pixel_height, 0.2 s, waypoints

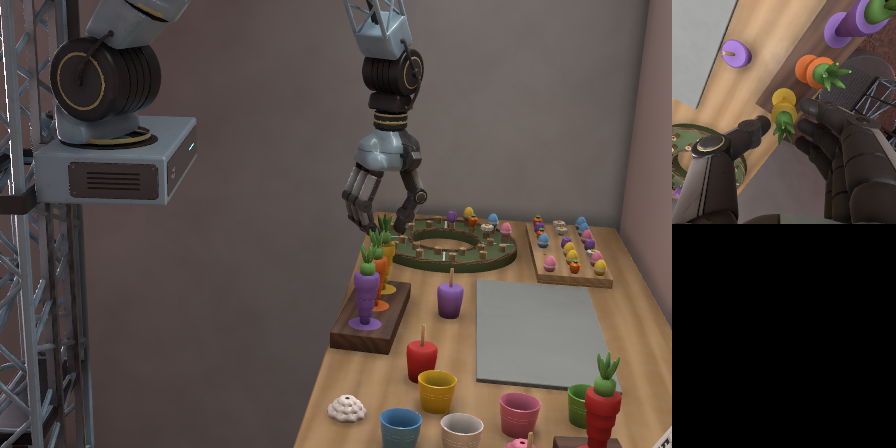R 106 477 1580, 0 100 0, -92 0 -38, 36, tips 0 -30 176, 30 28 178, 0 29 178, -30 28 178. Base. Camera 636, 1 29 96, 100 -3 0

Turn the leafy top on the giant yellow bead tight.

R384222159501456499501t500500500i500499500m500500500r500499500
